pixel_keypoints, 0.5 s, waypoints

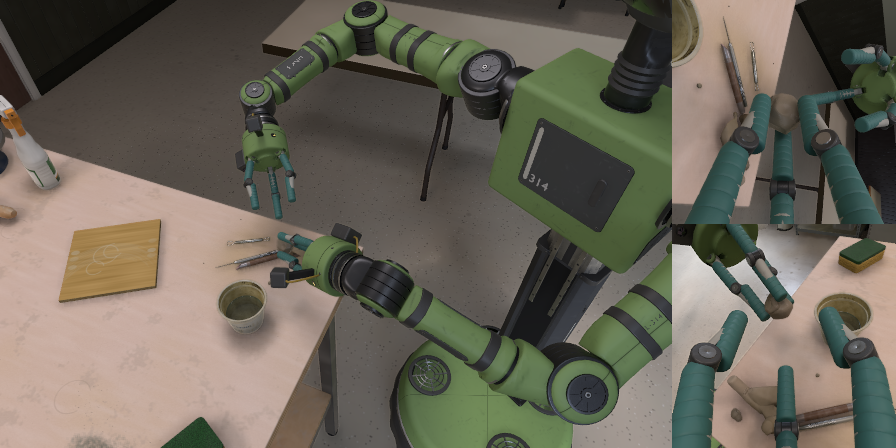R -108 -35 875, 20 89 -40, -88 -3 -48, 60. L -80 37 843, -64 -22 73, -34 -78 -53, 24. Camera 1763, -2 -67 -74

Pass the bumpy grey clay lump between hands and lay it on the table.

R446348515457444525414430546 L495579585452571594464595578
